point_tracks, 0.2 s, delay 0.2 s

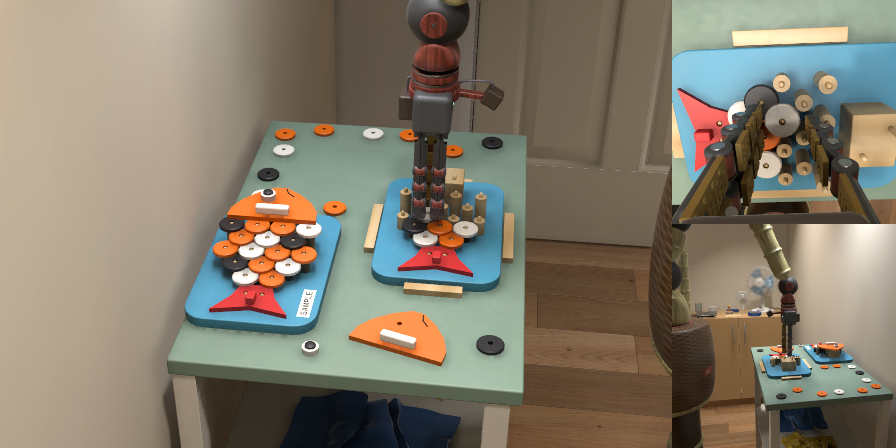R 135 -40 1554, 1 84 54, 15 -54 83, 40. Base. Camera 1669, -2 -84 -55
0: (431.9, 120.8, 1.489)
1: (426.8, 205.9, 1.529)
2: (430.0, 184.4, 1.579)
base: (0.000, 0.000, 0.000)

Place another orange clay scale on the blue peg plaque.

0: (441.0, 71.9, 1.524)
1: (435.8, 156.8, 1.563)
2: (438.7, 136.4, 1.615)
